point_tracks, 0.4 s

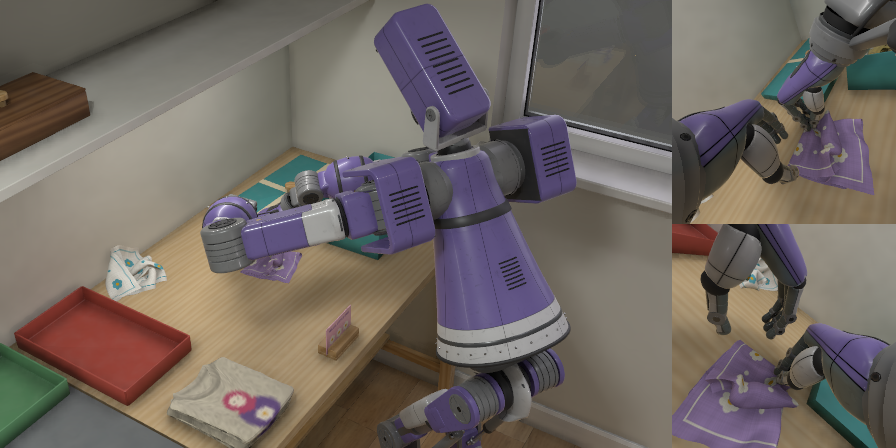R -184 62 2167, -6 87 50, -94 -22 27, 0, tips 14 42 124, 22 50 126, 4 52 125, -13 47 122. L -222 67 2091, 10 80 59, 31 54 -79, 46, tips 15 -16 124, 21 -77 125, 4 -77 126, -13 -78 121. Base. Camera 1281, 0 -83 -55
0: (266.9, 206.9, 2.108)
1: (269.4, 247.3, 2.165)
2: (262.5, 245.6, 2.170)
3: (0.014, 0.042, 0.124)
4: (0.022, 0.050, 0.126)
5: (0.004, 0.052, 0.125)
6: (-0.013, 0.047, 0.122)
10: (240.5, 211.1, 2.020)
11: (251.2, 256.4, 2.065)
12: (245.4, 241.9, 2.117)
13: (0.015, -0.016, 0.124)
14: (0.021, -0.077, 0.125)
15: (0.004, -0.077, 0.126)
16: (-0.013, -0.078, 0.121)
base: (0.000, 0.000, 0.000)

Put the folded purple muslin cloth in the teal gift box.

0: (268.0, 201.9, 2.097)
1: (278.5, 244.6, 2.148)
2: (255.5, 238.9, 2.166)
3: (0.015, 0.014, 0.124)
4: (0.021, 0.078, 0.125)
5: (0.004, 0.076, 0.125)
6: (-0.013, 0.076, 0.122)
10: (240.1, 207.8, 2.015)
11: (250.9, 253.3, 2.059)
12: (245.1, 238.8, 2.111)
